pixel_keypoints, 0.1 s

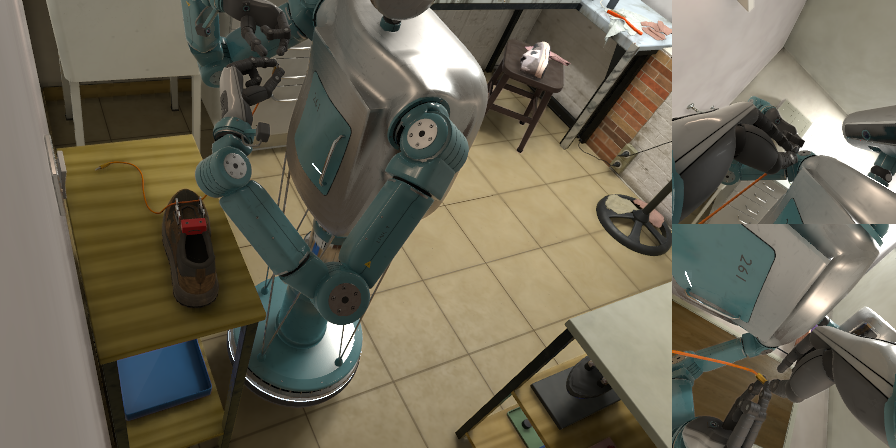R -115 -310 960, 25 84 -48, 96 -14 25, 6, tips 15 32 124, 15 62 125, 6 44 74. L -108 -269 934, 66 -53 54, 64 77 -1, 0, tips 15 -37 124, 16 -55 125, 7 -45 64. Base. Camera 1010, 23 -65 -73

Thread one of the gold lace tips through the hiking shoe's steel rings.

R423180500427245499444244501t500500500i500500500m500500500 L384309500442276500432259500t501492497i501508497m500500500 B500500500
